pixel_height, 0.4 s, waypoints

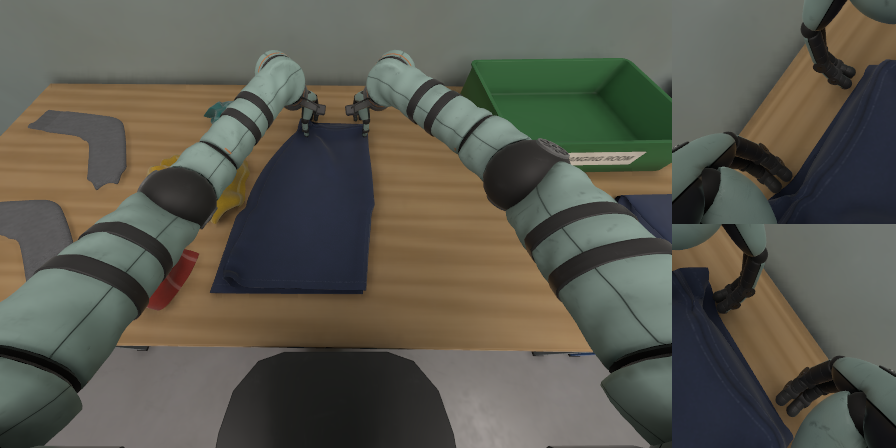R 66 450 555, 0 100 0, -24 0 97, 50, tips 13 8 104, 18 71 105, 3 71 105. L -67 451 556, 0 100 0, -25 0 -97, 50, tips 12 -8 104, 18 -71 105, 3 -71 105. Base. Head 0 48. Camera 476, 0 87 49, 100 0 0

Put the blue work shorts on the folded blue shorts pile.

R360124023500500500499t500500500i500501499m501500499 L309125022500500500499t500499500i500500500m500499500 B500500500 E500500
